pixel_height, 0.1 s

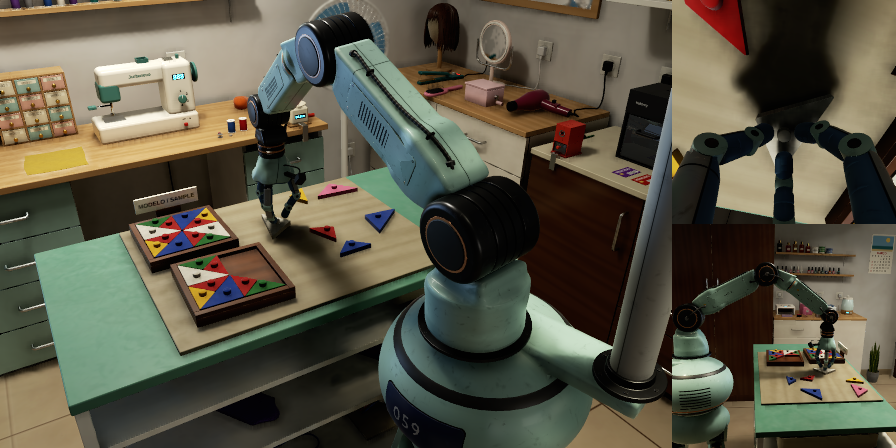R -149 628 1216, 0 100 0, -95 0 -30, 24, tips 0 -19 147, 18 10 147, -18 10 146. Base. Camera 672, -1 48 88, 100 1 0

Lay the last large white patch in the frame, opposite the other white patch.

R275216035500500500492t500505500i495498500m504498500 B500500500
